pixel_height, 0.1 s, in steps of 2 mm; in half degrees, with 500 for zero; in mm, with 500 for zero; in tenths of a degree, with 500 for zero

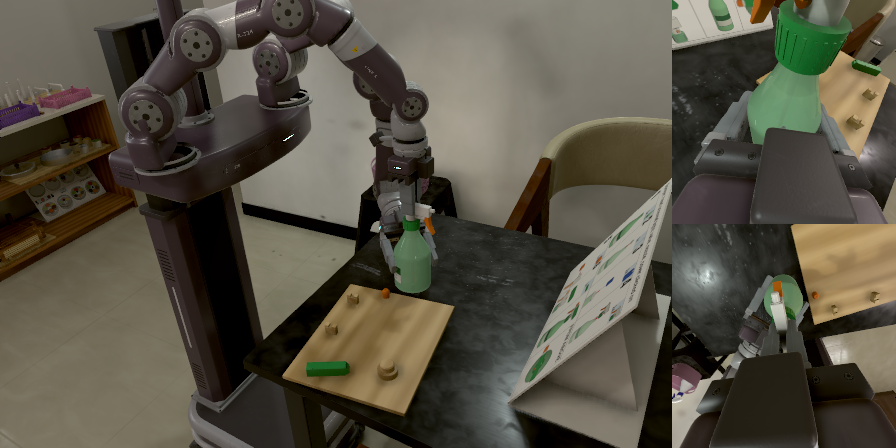R 104 542 997, -2 100 0, -58 -1 -81, 12. L 105 673 986, 15 37 -92, -99 -1 -16, 82. Base. Camera 1488, -5 49 87, 100 10 0

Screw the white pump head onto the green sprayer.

R410206473499552499488 L412261408500500500490 B500500500
